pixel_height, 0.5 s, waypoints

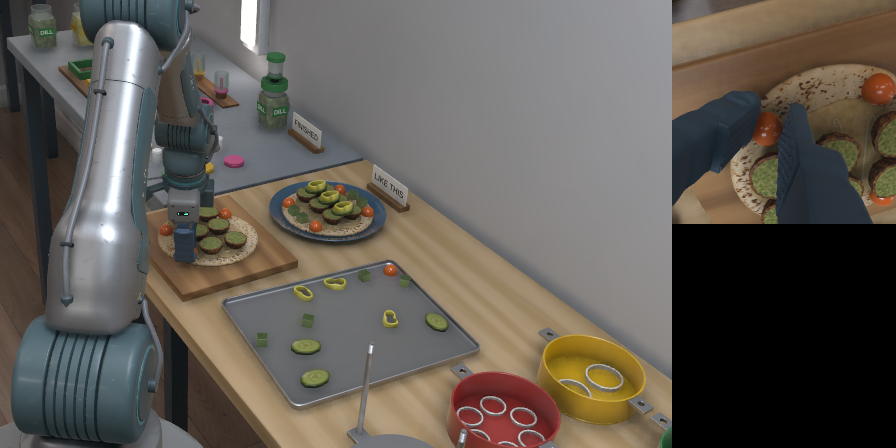R -178 826 1256, -1 98 19, -8 -19 98, 18. Base. Camera 868, 5 52 85, 100 -9 0

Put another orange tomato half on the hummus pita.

R185246040500501500509 B500500500
